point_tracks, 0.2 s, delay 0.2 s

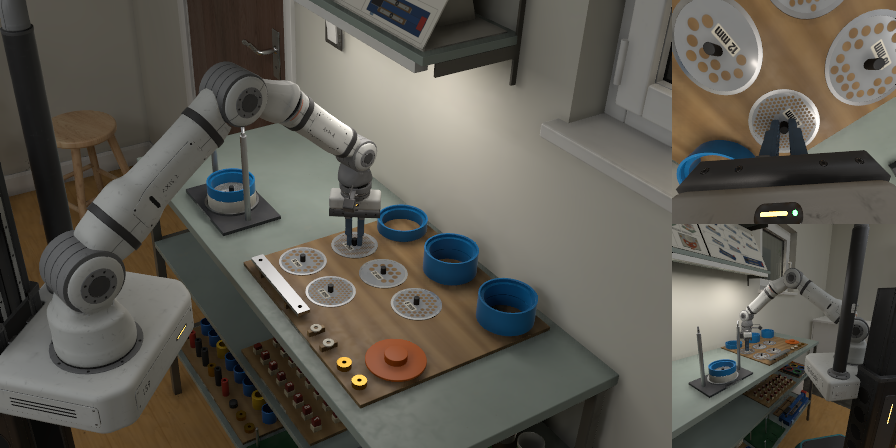R 42 35 1918, 0 84 55, -100 -5 7, 12. Base. Camera 1099, 0 -84 -54
0: (354.4, 192.8, 1.852)
1: (360.7, 238.7, 1.917)
2: (346.5, 238.0, 1.919)
base: (0.000, 0.000, 0.000)

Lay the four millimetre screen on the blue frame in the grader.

0: (354.5, 188.9, 1.847)
1: (358.2, 234.9, 1.912)
2: (349.3, 234.5, 1.913)
